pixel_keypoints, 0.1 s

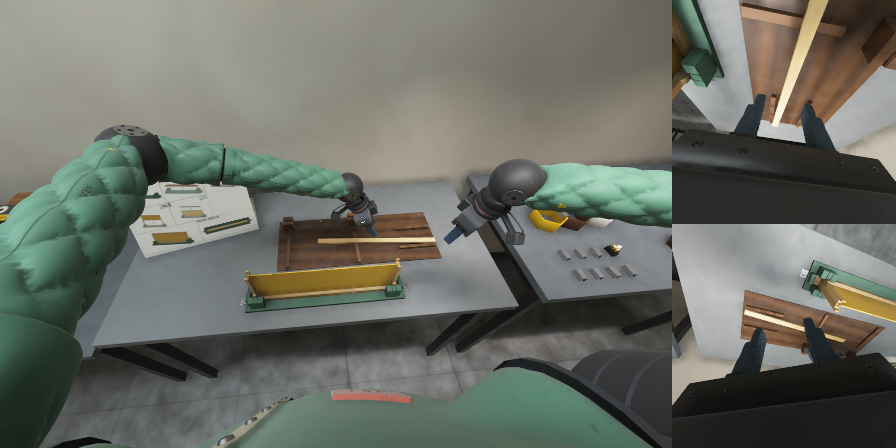R 313 24 656, -12 49 86, -81 45 -37, 50. L 129 12 889, 45 57 69, -2 -77 64, 47. Head -9 50. Camera 808, 0 -64 -77

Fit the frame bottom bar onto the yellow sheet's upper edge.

R648475500 L525473523537493520539515522
